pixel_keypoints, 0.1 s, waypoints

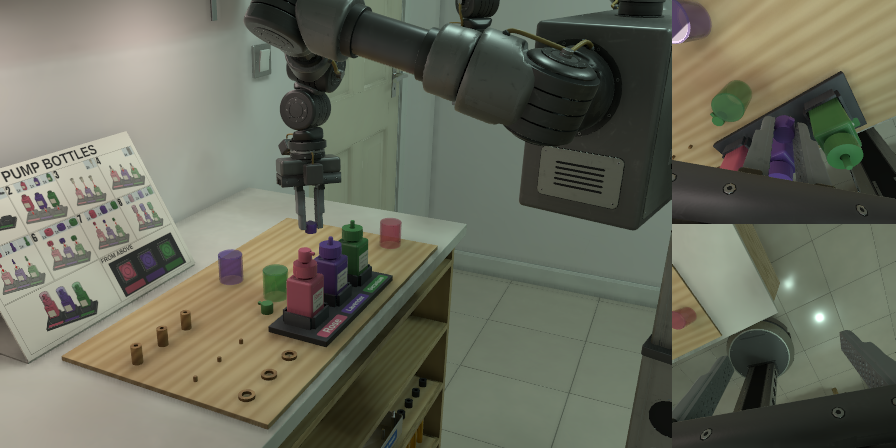R 307 -292 1596, 0 93 36, 64 -27 72, 110. L -47 -3 1293, 3 97 23, 96 -10 28, 21. Base. Camera 595, 0 -93 -36

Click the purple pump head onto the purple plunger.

R636229500 L482377471486477463471474480 B500500500
